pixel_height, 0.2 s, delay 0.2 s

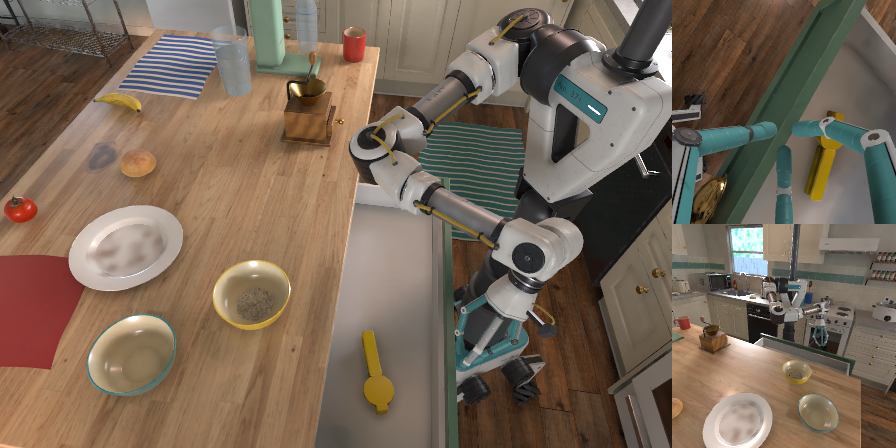R 271 821 365, -31 92 -26, -95 -29 11, 18, tips 0 -15 199, 14 8 200, -13 8 199. Base. Camera 971, 1 76 65, 100 -1 0

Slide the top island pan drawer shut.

R483365095490509502493t500503499i495497499m504497499 B500500500
